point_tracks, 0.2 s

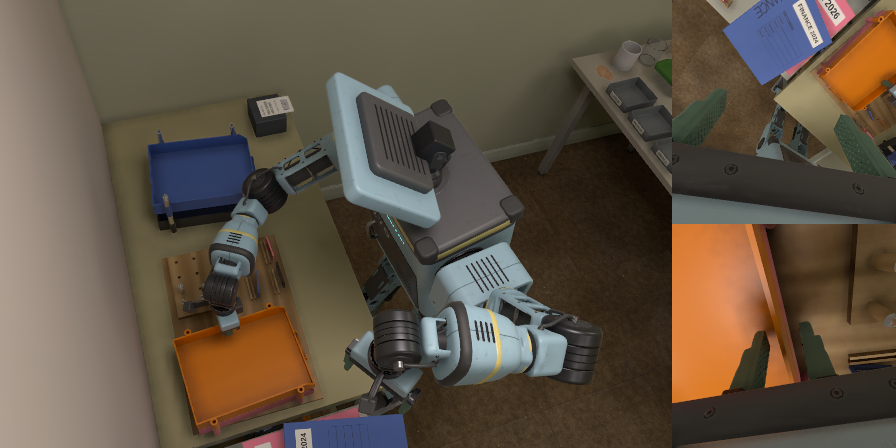R -292 270 1628, -8 55 83, -38 -79 48, 32. L 72 284 1073, -9 55 83, -78 -56 28, 110. Base. Camera 1611, 8 -55 -83
0: (222.8, 304.4, 1.528)
1: (228.8, 332.5, 1.615)
2: (223.0, 315.7, 1.640)
10: (386.4, 359.6, 0.974)
11: (346.7, 361.1, 1.092)
12: (405.4, 407.9, 1.055)
base: (0.000, 0.000, 0.000)

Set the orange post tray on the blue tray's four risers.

0: (223.2, 306.1, 1.536)
1: (229.0, 333.9, 1.623)
2: (223.3, 317.2, 1.648)
10: (386.5, 359.4, 0.974)
11: (346.7, 360.9, 1.092)
12: (405.5, 407.7, 1.055)
